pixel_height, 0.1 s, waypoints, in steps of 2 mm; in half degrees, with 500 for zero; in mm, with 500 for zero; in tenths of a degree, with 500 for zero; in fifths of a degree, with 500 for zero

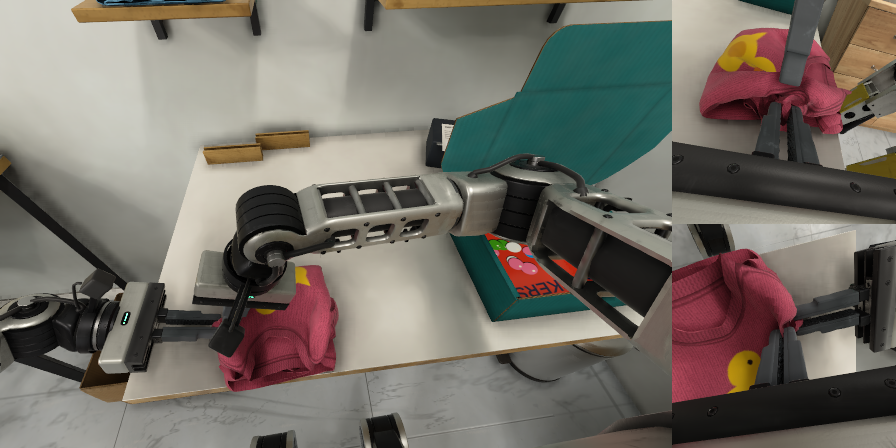R -150 403 166, -41 91 -5, -90 -42 -11, 2. L -188 432 160, 93 34 12, 12 1 -99, 9. Base. Head -8 50. Camera 1247, 0 77 64, 100 0 0

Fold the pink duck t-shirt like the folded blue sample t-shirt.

R230316418501500496498 L190325412500500500502 B500500500 E501499
